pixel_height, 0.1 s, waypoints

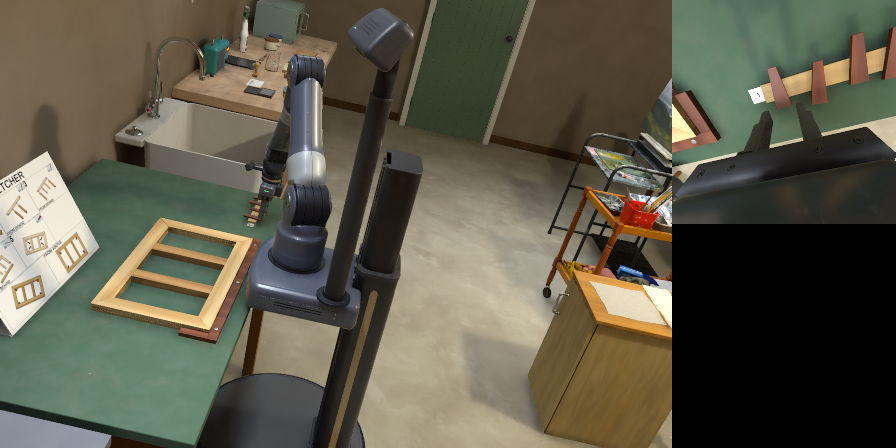R -57 961 1852, -7 100 1, 10 0 99, 37. Base. Camera 1002, 9 46 88, 98 -20 0

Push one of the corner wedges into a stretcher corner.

R261215027500500500500 B500500500
